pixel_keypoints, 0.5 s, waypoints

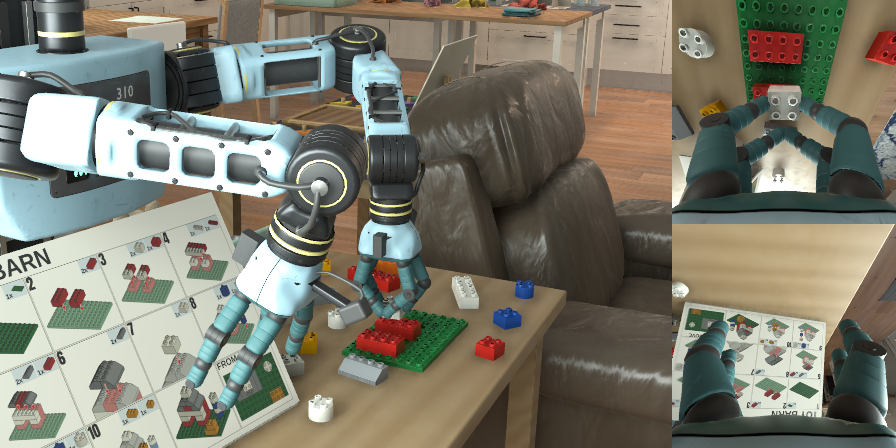R -87 133 984, -36 82 44, -43 27 -86, 112, tips 19 -66 131, 19 66 131, -19 66 131, -19 -66 131. L 76 119 1437, 0 95 31, 91 13 -39, 25, tips 19 21 129, 19 -20 130, -19 -4 126, -19 6 126. Base. Camera 626, 1 -95 -30

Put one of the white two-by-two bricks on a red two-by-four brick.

R453553500444662500377738500m500500500r500500500 L550529495558650496539645493t500476490i500538479m500522485r500478486 B500500500
